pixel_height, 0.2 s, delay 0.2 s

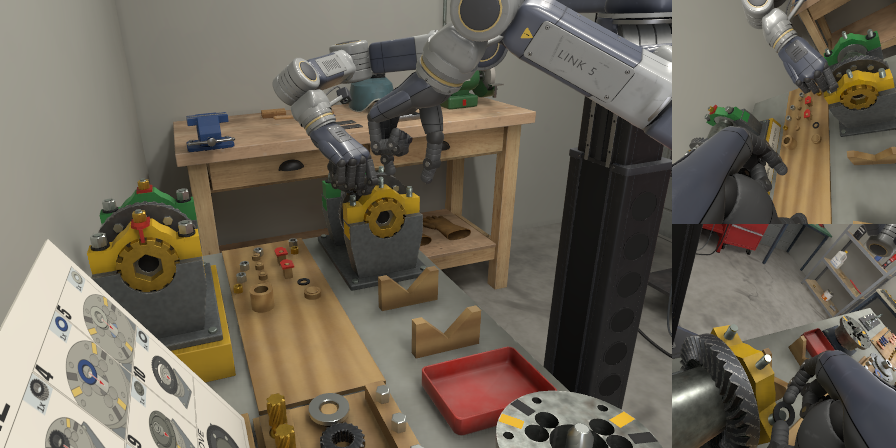R 16 339 934, 1 100 -1, 74 -1 -67, 9, tips 17 29 107, 18 63 107, 7 45 64, -10 43 57, -22 41 52. L 88 215 688, 0 100 0, 73 0 -68, 28, tips 15 -17 124, 15 -76 125, 6 -44 74, -10 -40 66, -21 -39 60. Base. Camera 505, -2 39 92, 100 5 0

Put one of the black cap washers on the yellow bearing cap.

R352203152500500500491t500502498i501496498m500500500r500500500l500500500 L407168290500500500499t500500500i500501500m500500500l501500500 B500500500
